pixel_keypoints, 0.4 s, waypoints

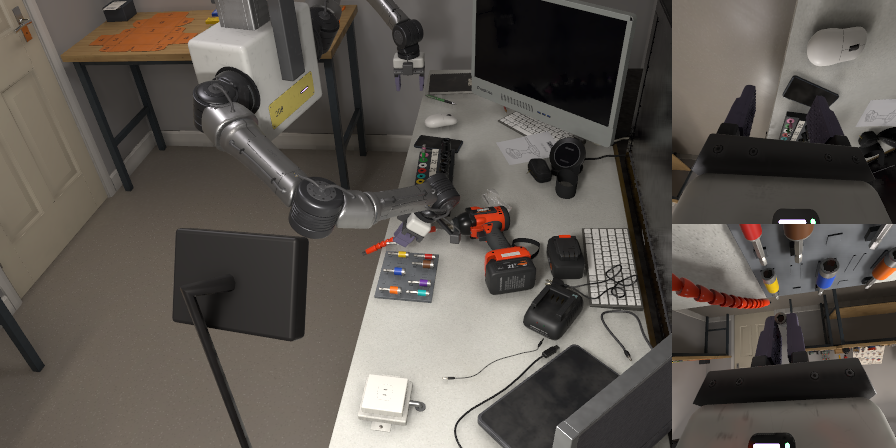R 167 34 1547, -44 61 66, -20 65 -73, 11. L 242 -453 2001, 12 78 62, 97 3 -22, 64. Base. Camera 1091, -12 -77 -62

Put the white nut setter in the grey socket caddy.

R575419553569468550570475556 L571240500 B500500500
